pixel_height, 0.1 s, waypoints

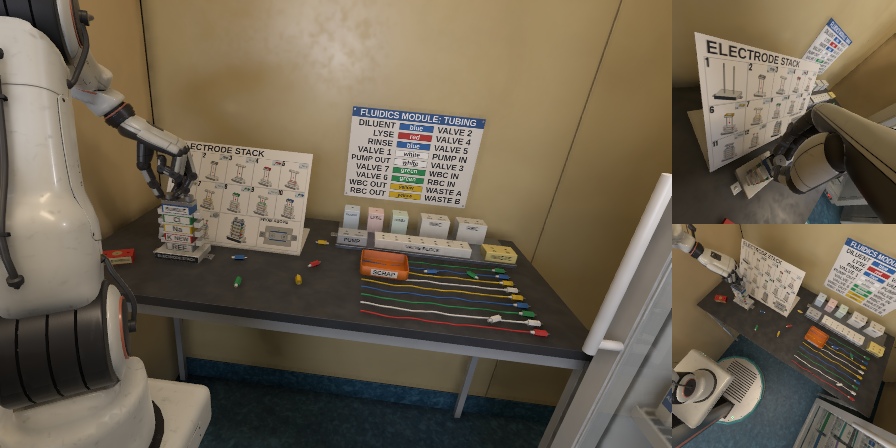R -403 319 879, 0 100 1, 89 -1 45, 17, tips 21 46 177, 34 83 179, 8 86 178, -13 60 80, -32 59 72. Base. Camera 500, 3 39 92, 100 -9 0

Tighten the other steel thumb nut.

R167190180501501500501t500500500i500501500m500501500l500500500 B500500499
